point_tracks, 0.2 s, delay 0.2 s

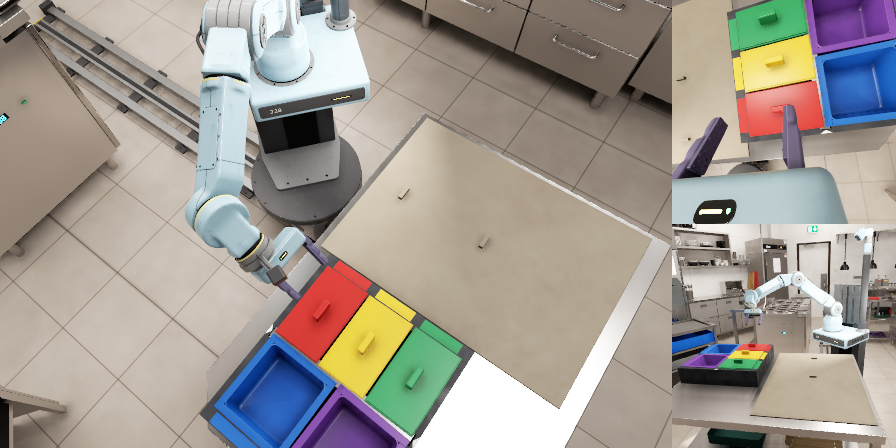R -72 118 894, 62 68 40, -60 73 -32, 69. Camera 1081, -6 -45 -89
0: (247.5, 245.3, 0.846)
1: (309.7, 270.7, 0.908)
2: (278.2, 310.2, 0.879)

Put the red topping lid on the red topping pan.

0: (237.1, 230.3, 0.809)
1: (302.7, 257.7, 0.872)
2: (269.7, 298.5, 0.843)
